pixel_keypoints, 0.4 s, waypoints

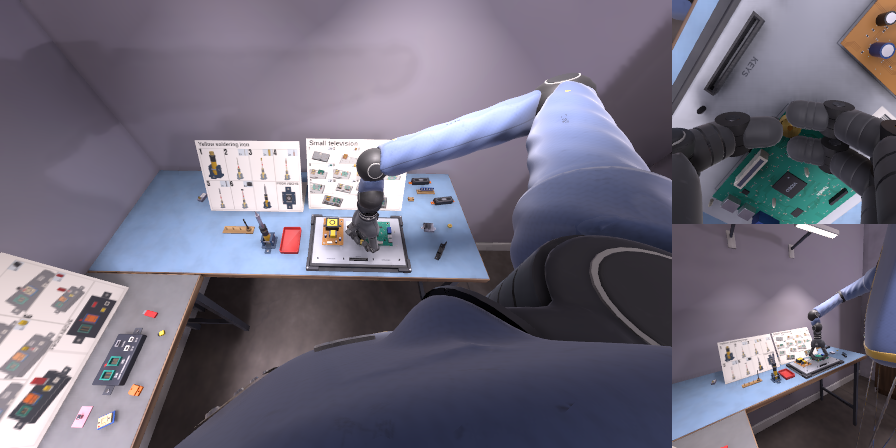R 103 74 872, 1 59 81, -55 -67 49, 2, tips 0 -13 157, 15 11 159, -15 13 159. Base. Head -22 54. Camera 1577, 0 -58 -81

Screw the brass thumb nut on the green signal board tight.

R528501500525530503525526497t500501499i500500500m500498500 B500500500
